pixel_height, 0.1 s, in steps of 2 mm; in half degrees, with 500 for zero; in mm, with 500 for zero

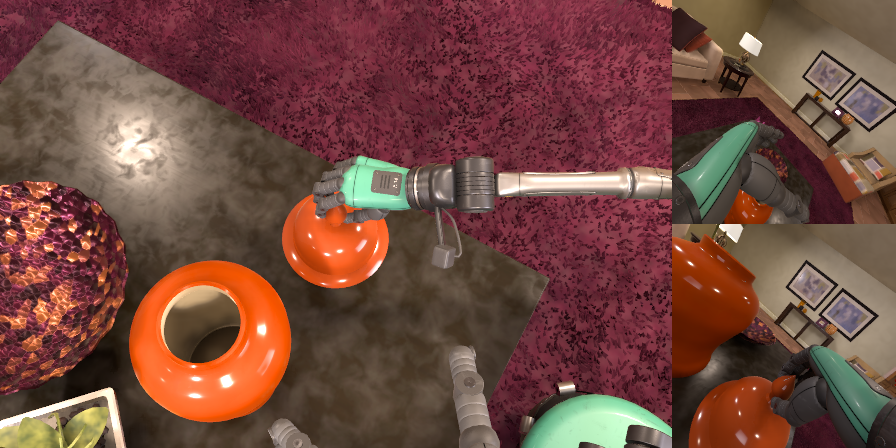R -3 975 425, -45 89 8, -88 -45 14, 25, tips 15 28 124, 21 68 125, 4 67 125, -13 63 122, -27 65 109. L 23 441 67, -37 30 88, 92 -1 39, 96, tips 15 12 123, 21 -106 124, 4 -106 125, -13 -107 122, -28 -104 102. Camera 1632, 0 92 39, 100 0 0

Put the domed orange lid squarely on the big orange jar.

R334202350500499501485t502519494i499488497m500494498r500500500l500500500 L378403596500500500500
